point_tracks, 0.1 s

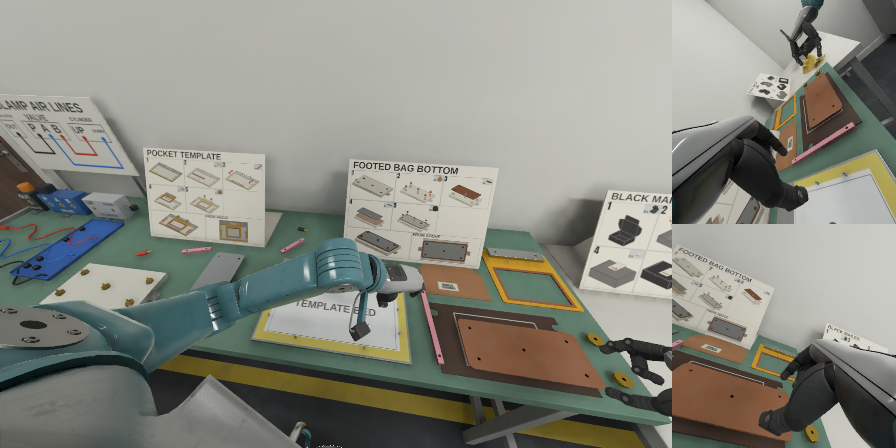R 477 249 385, -22 40 89, 40 -79 46, 35, tips 15 10 125, 15 77 126, 6 44 74. L 139 160 486, 16 61 78, -95 31 -5, 34, tips 15 -11 124, 15 -77 126, 7 -44 74. Base. Head 28 41. Camera 554, 0 -76 -65
0: (739.4, 384.0, 0.279)
1: (615.0, 385.9, 0.373)
2: (609.4, 350.7, 0.398)
3: (0.015, 0.010, 0.125)
4: (0.015, 0.077, 0.126)
5: (0.006, 0.044, 0.074)
10: (403.4, 273.1, 0.392)
11: (387.4, 301.0, 0.484)
12: (410.8, 292.9, 0.487)
13: (0.015, -0.011, 0.124)
14: (0.015, -0.077, 0.126)
15: (0.007, -0.044, 0.074)
base: (0.000, 0.000, 0.000)
head: (0.488, 0.708)

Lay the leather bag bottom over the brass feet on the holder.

0: (732.9, 372.7, 0.294)
1: (616.2, 377.9, 0.386)
2: (609.7, 349.5, 0.409)
3: (0.015, 0.019, 0.125)
4: (0.015, 0.074, 0.126)
10: (414.9, 275.4, 0.392)
11: (399.3, 306.2, 0.479)
12: (419.0, 295.3, 0.487)
13: (0.015, -0.012, 0.124)
14: (0.015, -0.076, 0.126)
head: (0.487, 0.708)
